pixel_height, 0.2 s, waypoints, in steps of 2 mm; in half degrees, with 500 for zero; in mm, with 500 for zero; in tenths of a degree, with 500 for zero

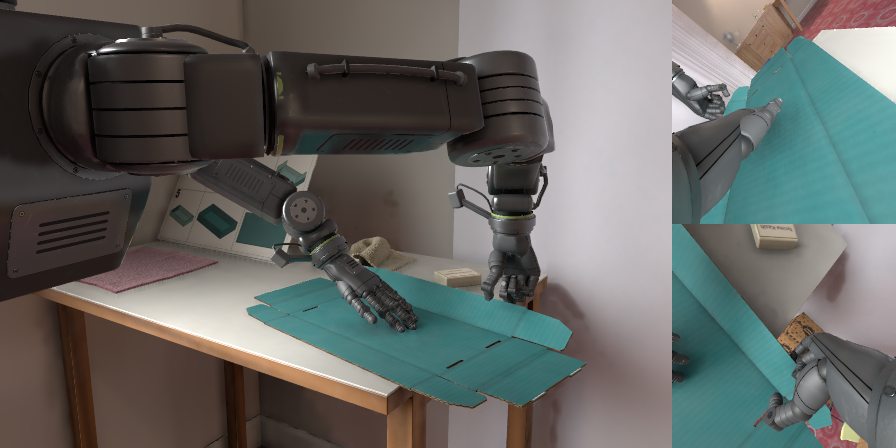R 229 303 846, -35 83 -43, 53 55 65, 28, tips 13 11 90, 13 65 91, 5 37 63, -8 34 56, -18 33 50. L 33 353 894, 9 99 4, -82 5 57, 24, tips 46 -87 62, 22 -119 83, 5 -129 85, -15 -121 82, -33 -103 72. Base. Camera 1082, 0 20 98, 100 1 0

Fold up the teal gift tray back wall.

R490305390500499500485t500500500i501493498m500500499r500500499l500500500 L358334359502499505485i500500498m494516514r501499499l500500499 B500500500
